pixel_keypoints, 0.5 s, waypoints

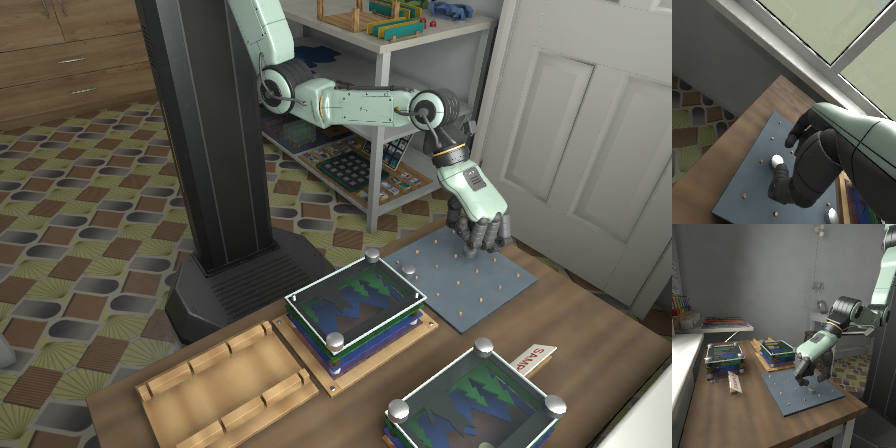R 259 36 849, 0 79 61, 58 50 -64, 18, tips 22 30 128, 23 82 130, 8 52 89, -13 49 79. Base. Camera 1304, 1 -79 -61

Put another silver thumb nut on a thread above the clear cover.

R642471523621537523639554520t500500500i500501500m500500500r500500500 B500500500
